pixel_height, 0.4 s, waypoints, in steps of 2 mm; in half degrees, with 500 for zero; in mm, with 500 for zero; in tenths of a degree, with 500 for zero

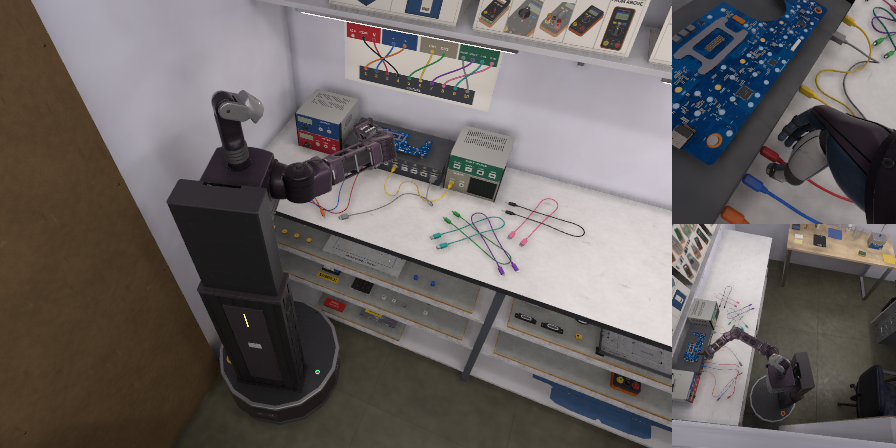R 92 1265 1432, -33 83 44, 80 50 -34, 32, tips 12 17 104, 18 62 105, 4 61 105, -10 61 102, -24 63 92. Base. Camera 2125, -2 76 65, 100 3 0

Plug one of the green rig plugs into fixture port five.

R380174454500500500499t500500500i500500500m500501500r500501500l500501500 B500500500
